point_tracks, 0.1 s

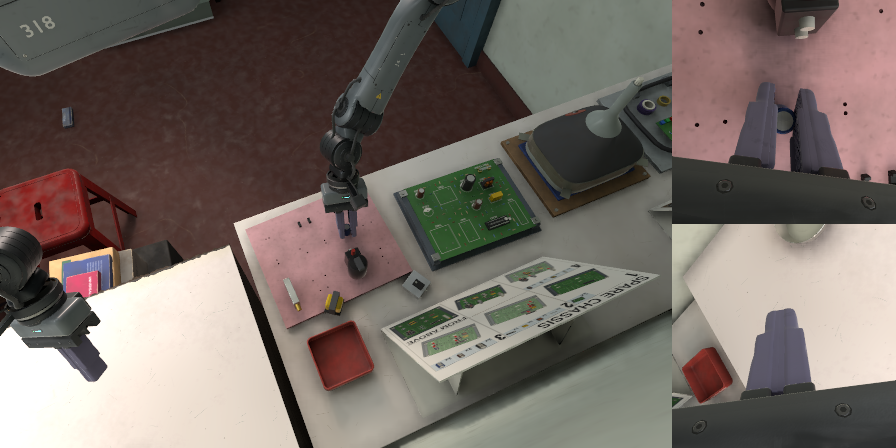R -364 218 670, 28 82 49, -93 12 34, 0. L 26 15 1032, 8 80 59, -98 16 -8, 16. Base. Camera 970, 0 -44 -90
0: (44.6, 309.9, 0.611)
1: (97.8, 368.0, 0.667)
2: (87.9, 368.1, 0.674)
10: (342.7, 185.2, 0.961)
11: (338.6, 230.6, 1.031)
12: (353.9, 228.2, 1.033)
base: (0.000, 0.000, 0.000)

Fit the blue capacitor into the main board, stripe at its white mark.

0: (44.6, 310.0, 0.611)
1: (97.9, 368.0, 0.667)
2: (87.9, 368.1, 0.674)
10: (343.1, 179.8, 0.941)
11: (342.3, 225.9, 1.012)
12: (351.1, 224.5, 1.013)
